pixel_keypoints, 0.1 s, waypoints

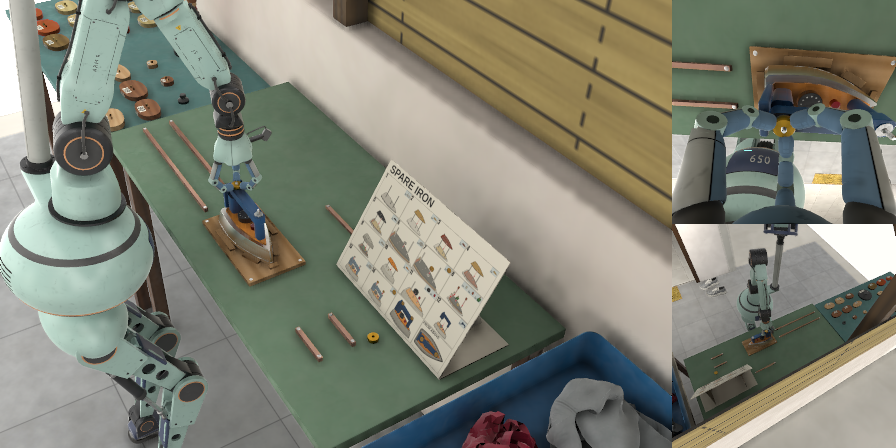R -235 -87 1883, 0 77 64, 8 63 -77, 20, tips 0 -18 132, 17 7 131, -14 11 132. Base. Camera 1246, 0 -78 -63

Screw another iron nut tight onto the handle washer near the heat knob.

R396381500401438497399448503t500513491i481494487m515486486 B499500500
